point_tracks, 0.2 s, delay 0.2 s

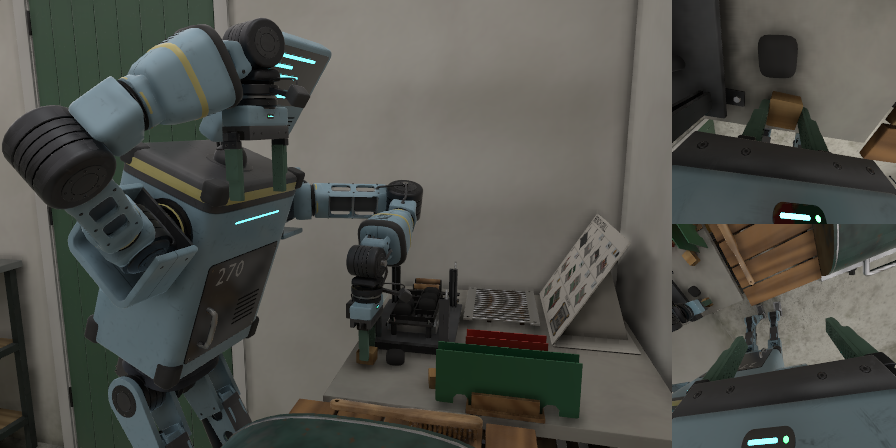R -116 -55 826, 2 98 18, -41 17 -90, 110. L 71 287 1226, 2 98 18, -32 18 -93, 40. Base. Camera 532, -2 -98 -18
0: (255.1, 106.5, 0.805)
1: (280.1, 182.6, 0.885)
2: (234.0, 192.0, 0.768)
10: (365.9, 298.9, 1.204)
11: (362.8, 355.0, 1.198)
12: (369.8, 344.6, 1.254)
base: (0.000, 0.000, 0.000)

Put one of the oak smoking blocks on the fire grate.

0: (254.9, 106.5, 0.805)
1: (280.0, 182.5, 0.885)
2: (233.9, 191.9, 0.768)
10: (366.7, 266.1, 1.196)
11: (363.4, 322.2, 1.191)
12: (370.7, 313.7, 1.244)
